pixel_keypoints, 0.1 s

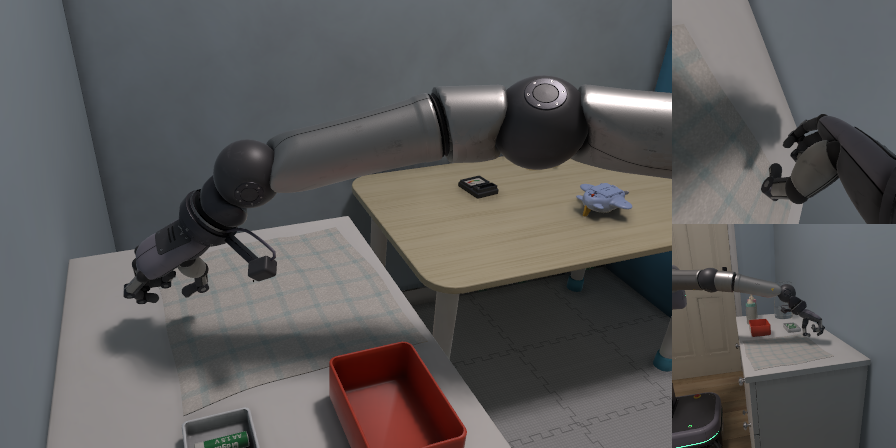R -196 88 699, -10 65 75, -95 16 -27, 15, tips 14 20 90, 14 59 91, 5 37 63, -8 34 56. Camera 1240, 0 -87 -50

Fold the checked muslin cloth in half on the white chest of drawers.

R321540510345624511320631513t500500500i500500501m500500500r500500500
